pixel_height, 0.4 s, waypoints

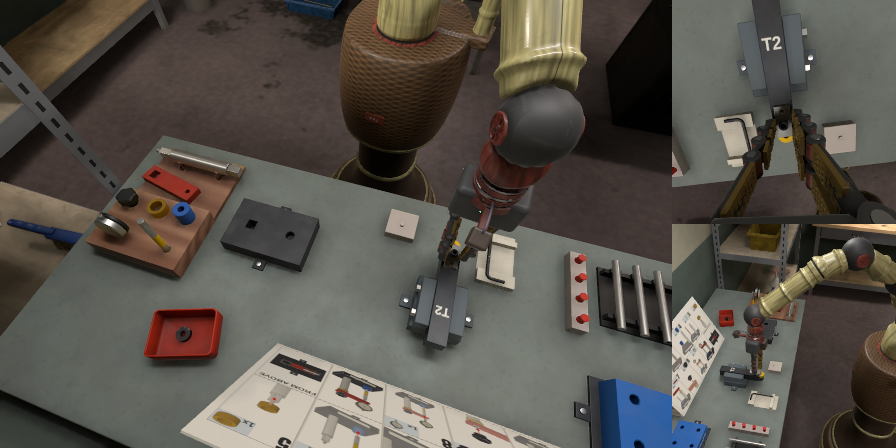R 204 533 270, 0 100 0, -91 0 40, 22. Base. Camera 630, -1 86 52, 100 1 0

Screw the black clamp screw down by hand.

R456248097500500500487 B500500500
